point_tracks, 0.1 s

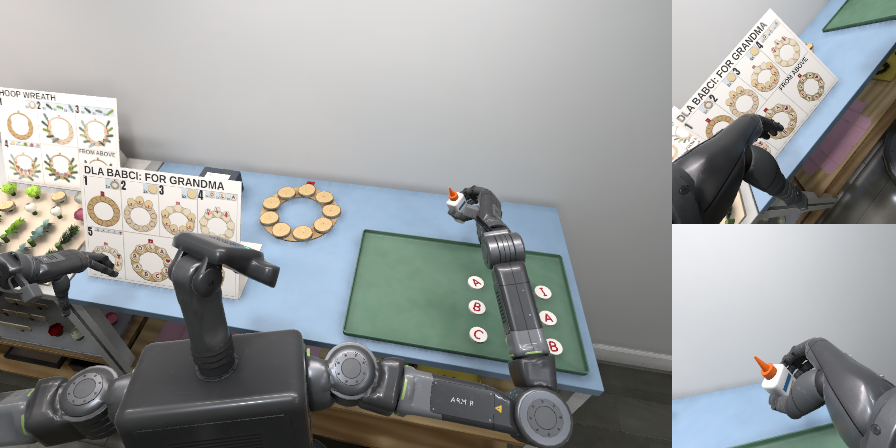R 305 -51 1034, -43 -8 90, 60 -77 22, 38, tips 15 19 125, 21 72 126, 4 72 125, -12 72 122, -28 69 109. L -530 144 897, 4 68 73, -52 64 -57, 96, tips 15 12 123, 21 -106 124, 4 -106 125, -13 -107 122, -28 -104 102. Base. Camera 880, -1 -70 -71
0: (495.7, 204.4, 0.926)
1: (451.9, 211.5, 1.028)
2: (464.3, 193.8, 1.040)
3: (0.015, 0.019, 0.125)
4: (0.021, 0.072, 0.126)
5: (0.004, 0.072, 0.125)
6: (-0.012, 0.072, 0.122)
7: (-0.028, 0.069, 0.109)
10: (59.7, 255.4, 0.809)
11: (64.8, 310.6, 0.864)
12: (110.8, 271.0, 0.930)
13: (0.015, 0.012, 0.123)
14: (0.021, -0.106, 0.124)
15: (0.004, -0.106, 0.125)
16: (-0.013, -0.107, 0.122)
17: (-0.028, -0.104, 0.102)
base: (0.000, 0.000, 0.000)

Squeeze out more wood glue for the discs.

0: (463.7, 185.8, 0.945)
1: (426.0, 203.0, 1.043)
2: (429.0, 187.4, 1.054)
3: (0.016, 0.032, 0.123)
4: (0.021, 0.065, 0.124)
5: (0.004, 0.069, 0.125)
6: (-0.012, 0.070, 0.122)
10: (59.9, 255.3, 0.810)
11: (65.0, 310.5, 0.865)
12: (111.0, 271.0, 0.931)
